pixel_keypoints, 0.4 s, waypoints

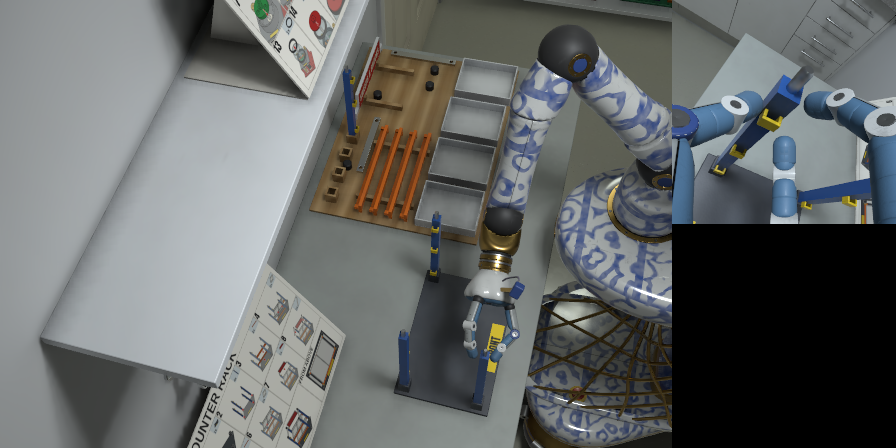R 262 232 1558, -19 97 -13, -97 -16 19, 33, tips 0 -25 147, 21 12 146, -21 12 146. Base. Camera 1684, -8 -54 -84

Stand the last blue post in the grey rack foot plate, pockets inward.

R654510485656612486624601489t500498500i501500500m498501500 B500500500
